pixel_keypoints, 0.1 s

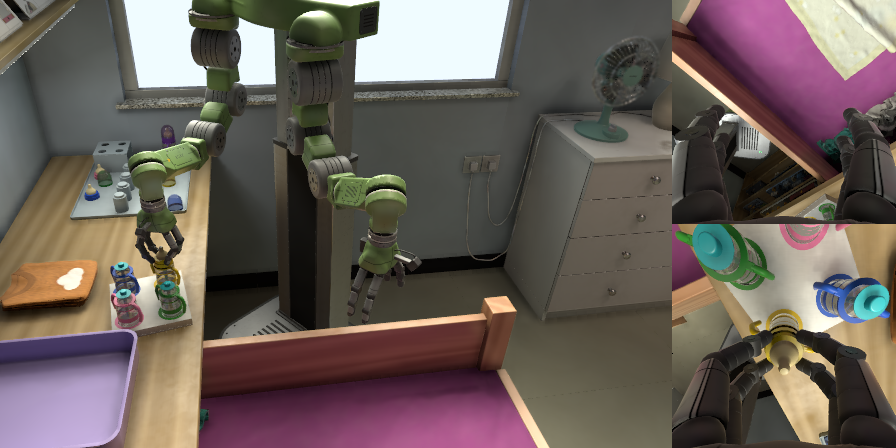R -458 83 1437, -3 84 54, -99 -11 12, 25, tips 19 -20 147, 18 21 147, -18 21 146, -18 -21 147. L 91 159 1206, -3 84 54, -58 43 -69, 126, tips 18 74 147, 18 -74 147, -18 -74 147, -18 74 147. Base. Camera 977, 3 -84 -54

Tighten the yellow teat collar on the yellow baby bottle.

R321491504332549505323547503t499534481i500455471m500455472r500545471 L544540500
